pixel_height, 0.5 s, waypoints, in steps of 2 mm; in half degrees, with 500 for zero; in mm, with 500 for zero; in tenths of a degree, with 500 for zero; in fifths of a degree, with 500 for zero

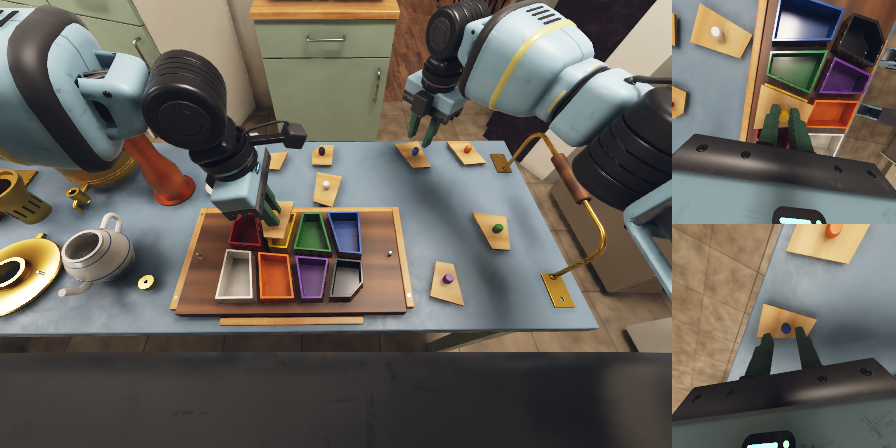R 190 395 475, 0 100 0, 64 0 -77, 32. L -106 359 240, 19 98 1, 2 1 -100, 14. Base. Head 0 58. Camera 1197, 0 85 52, 100 0 0

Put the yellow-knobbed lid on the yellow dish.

R418140396500500500500 L272217413500499500486 B500500500 E500500
